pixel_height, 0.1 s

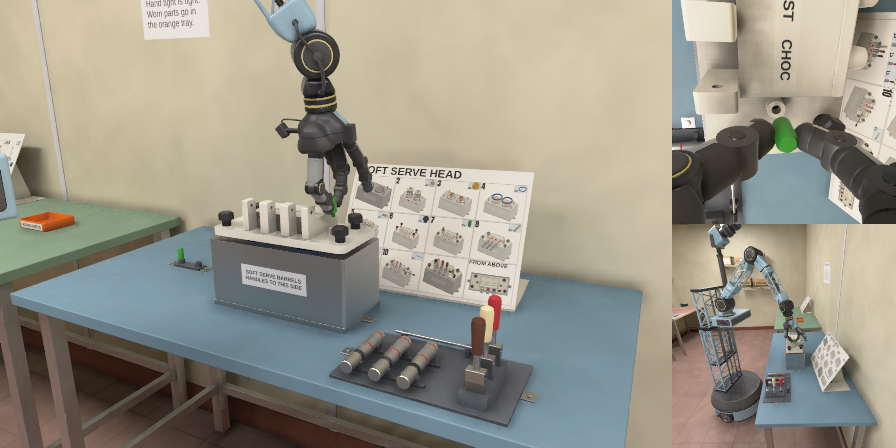R -14 241 1065, 8 99 15, 49 -17 85, 11, tips 0 -18 176, 30 95 176, 0 17 178, -30 95 176. Base. Camera 486, -1 26 96, 100 3 0

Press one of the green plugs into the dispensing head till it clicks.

R331199243500500499489t500508497i500500500m500489496r500501500 B500500500
